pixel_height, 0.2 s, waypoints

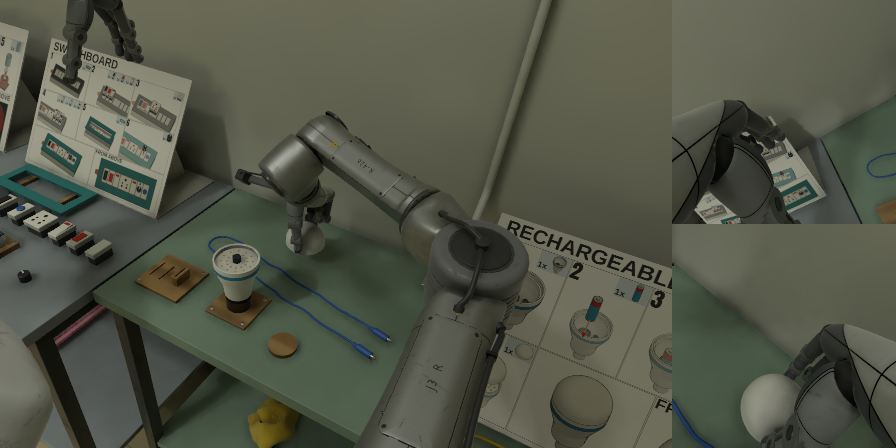R -13 585 757, 0 100 0, 40 0 92, 41, tips 12 11 134, 15 88 135, 7 48 68, -11 46 60. L -328 275 742, 0 100 0, -37 0 -93, 104, tips 9 10 133, 25 -112 135, 6 -113 135, -11 -113 131. Base. Camera 651, 5 59 80, 100 -8 0

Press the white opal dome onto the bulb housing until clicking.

R294223105500500500485t503542490i506459488m500500500r500499501 L104063376500500500500 B500500500
